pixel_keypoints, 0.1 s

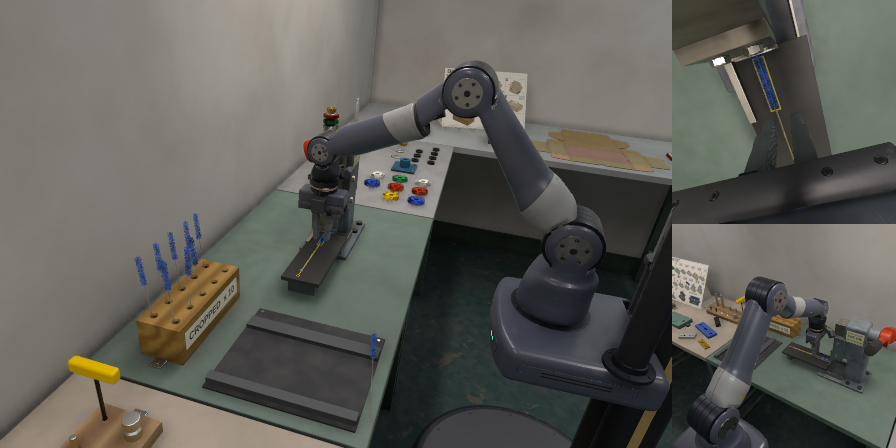R -35 26 1204, -6 89 46, 96 18 -23, 18. Base. Camera 660, 6 -89 -46

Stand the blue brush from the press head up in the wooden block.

R484459509475522509489526509 B500500500
